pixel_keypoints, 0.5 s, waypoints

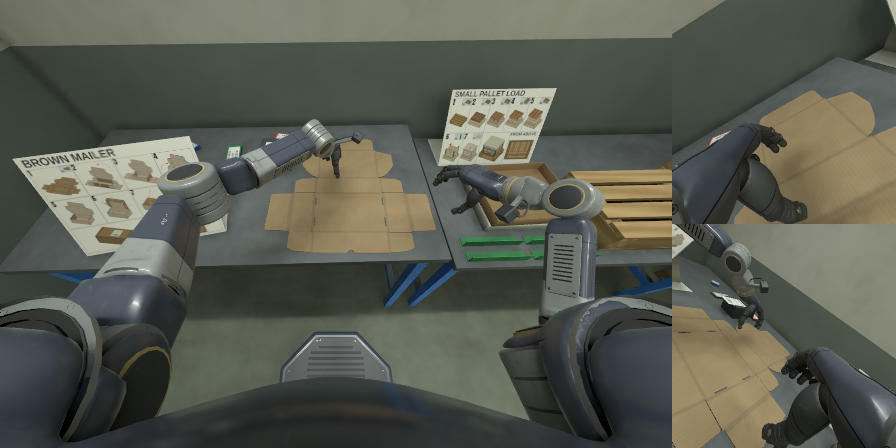R 293 -75 591, -25 30 92, -43 -89 17, 73, tips 15 3 124, 21 90 125, 4 92 126, -12 89 122, -28 90 109. L 5 -209 792, 19 50 84, 0 86 -51, 80, tips 15 0 124, 23 -95 125, 6 -94 125, -10 -40 66, -22 -39 59. Base. Head 0 57. Camera 649, 0 -54 -84

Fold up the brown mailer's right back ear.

R630427582597469578584436548t500508500i500490500m500490500r500491500l501492500 L493376524500430527500404516t500495500i500507501m501506501r500500501l500500500 B501499500
